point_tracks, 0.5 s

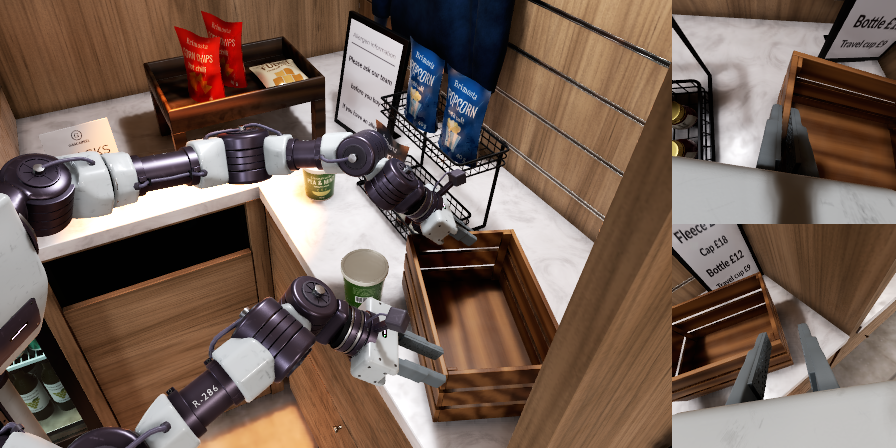R 152 209 808, 86 41 29, -6 66 -75, 36. L 270 31 1092, 76 45 47, 7 66 -74, 8. Camera 868, 0 -75 -66
0: (369.7, 338.0, 0.773)
1: (438.1, 350.9, 0.829)
2: (441.0, 383.9, 0.787)
10: (430.7, 210.9, 1.036)
11: (474.1, 243.6, 1.082)
12: (470.5, 234.0, 1.102)

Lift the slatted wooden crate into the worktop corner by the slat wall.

0: (369.3, 337.7, 0.773)
1: (437.7, 350.6, 0.829)
2: (440.6, 383.7, 0.787)
10: (421.8, 217.0, 1.022)
11: (466.3, 253.8, 1.060)
12: (465.4, 246.4, 1.075)
